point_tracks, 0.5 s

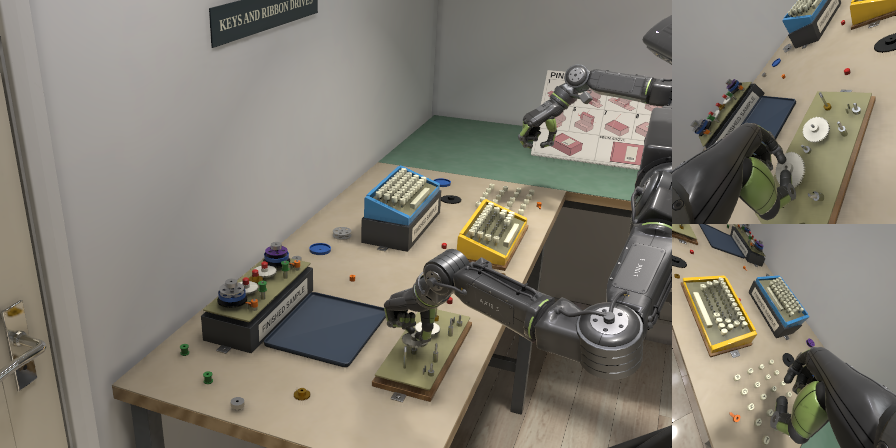R 563 -211 2148, -1 91 41, -99 4 -11, 10, tips 17 29 106, 17 65 108, 6 43 74, -10 40 66, -21 39 59. L 149 220 1471, 0 91 41, 53 35 -77, 3, tips 17 -33 107, 18 -57 109, 6 -44 64, -10 -42 57, -22 -41 53. Base. Camera 1687, 0 -91 -41
0: (539.9, 106.7, 2.098)
1: (540.0, 148.0, 2.150)
2: (529.7, 148.3, 2.146)
3: (0.017, 0.029, 0.106)
4: (0.017, 0.065, 0.108)
5: (0.006, 0.043, 0.074)
6: (-0.010, 0.040, 0.066)
7: (-0.021, 0.039, 0.059)
10: (414.6, 282.4, 1.422)
11: (415.7, 339.8, 1.462)
12: (408.4, 334.2, 1.480)
13: (0.017, -0.033, 0.107)
14: (0.018, -0.057, 0.109)
15: (0.006, -0.044, 0.064)
16: (-0.010, -0.042, 0.057)
17: (-0.022, -0.041, 0.053)
base: (0.000, 0.000, 0.000)

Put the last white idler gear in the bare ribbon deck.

0: (540.0, 106.7, 2.098)
1: (540.1, 148.0, 2.149)
2: (529.7, 148.3, 2.146)
4: (0.017, 0.065, 0.107)
5: (0.006, 0.044, 0.074)
10: (414.4, 285.1, 1.424)
11: (415.0, 342.0, 1.466)
12: (408.8, 337.1, 1.482)
13: (0.018, -0.037, 0.105)
14: (0.019, -0.052, 0.106)
16: (-0.010, -0.041, 0.058)
17: (-0.021, -0.041, 0.052)
